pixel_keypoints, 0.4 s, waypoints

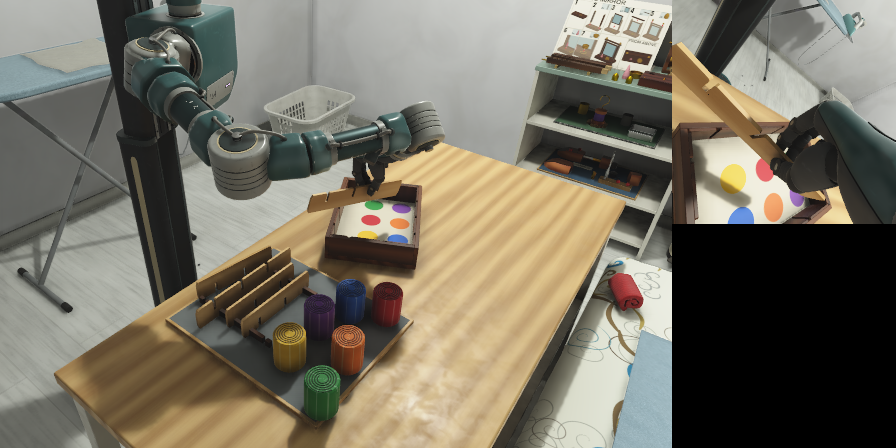R 71 -75 1097, 0 74 67, -65 -52 56, 0, tips 17 41 123, 22 56 123, 4 54 121, -10 40 66, -21 39 59. Base. Camera 689, 4 -83 -56

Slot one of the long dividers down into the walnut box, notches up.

R547364540549430546541428540t502519492i498490495m500492495r500500500l500500500 B500500500
